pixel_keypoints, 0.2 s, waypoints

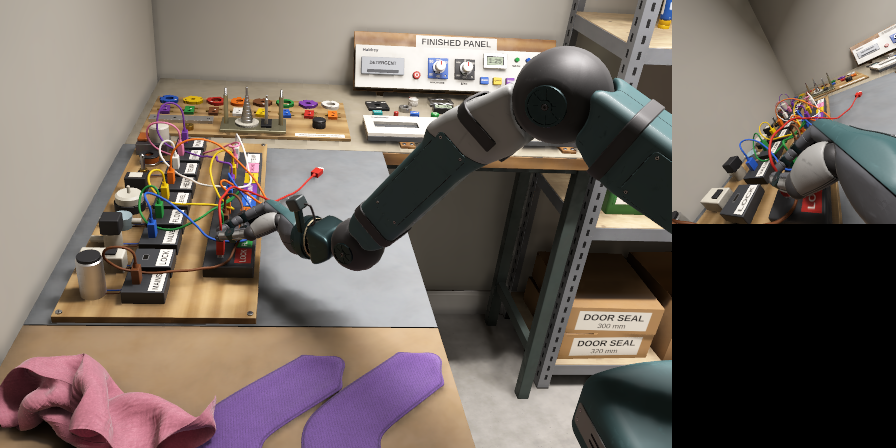R -176 13 1035, -96 26 11, -4 -50 86, 0, tips 16 38 124, 16 53 125, 6 44 72. Base. Camera 608, 6 -87 -49

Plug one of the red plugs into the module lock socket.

R460481500388516500389507500t500505499i501495499m500500497 B500500500
